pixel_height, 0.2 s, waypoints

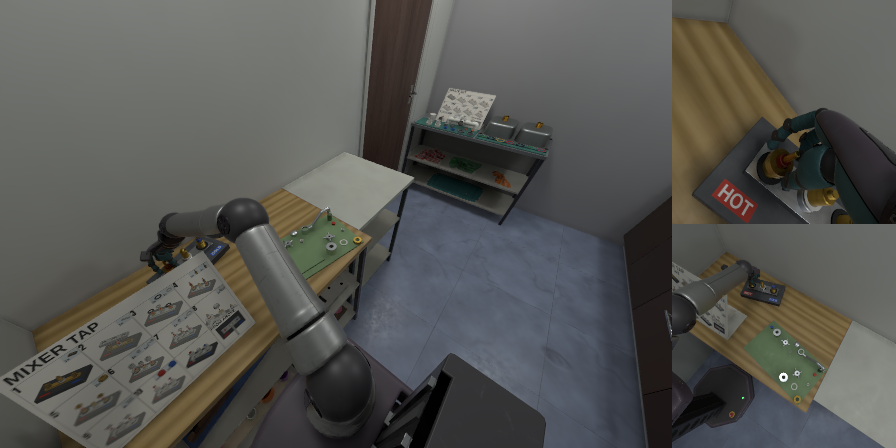R -598 678 496, -4 100 -7, -98 -2 21, 11, tips -4 29 125, 34 64 126, 6 45 70, -10 41 63, -21 40 56. Base. Camera 756, 0 68 73, 100 0 0

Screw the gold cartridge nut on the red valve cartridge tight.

R167266079500499500489t510513499i493488496r500500500l500500500 B500500500
